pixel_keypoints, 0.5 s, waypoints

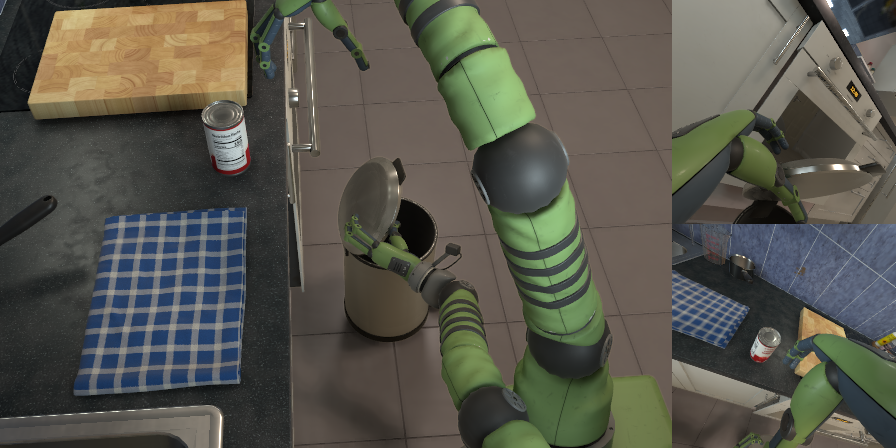R -29 -230 1088, 13 68 72, -99 1 17, 118, tips 16 -27 141, 23 111 144, 6 110 144. L 85 0 1587, -25 -57 78, 93 9 36, 82, tips 15 8 143, 23 -89 144, 6 -89 144. Camera 1624, -2 -65 -76

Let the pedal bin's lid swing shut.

R466153500t500500500i500500500m500500500 L557549500562501501516495499t500502499i500500500m500500500
